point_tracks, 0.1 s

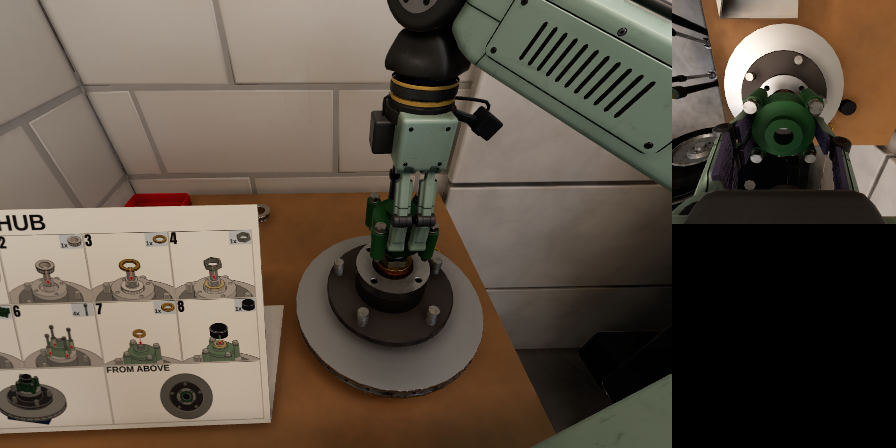R 84 -8 406, 0 76 65, -3 -65 76, 71. Base. Camera 489, 0 -76 -65
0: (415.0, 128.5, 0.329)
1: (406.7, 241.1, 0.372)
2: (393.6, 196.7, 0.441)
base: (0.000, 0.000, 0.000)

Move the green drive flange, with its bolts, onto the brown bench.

0: (420.7, 94.9, 0.310)
1: (409.8, 213.9, 0.358)
2: (398.0, 177.6, 0.417)
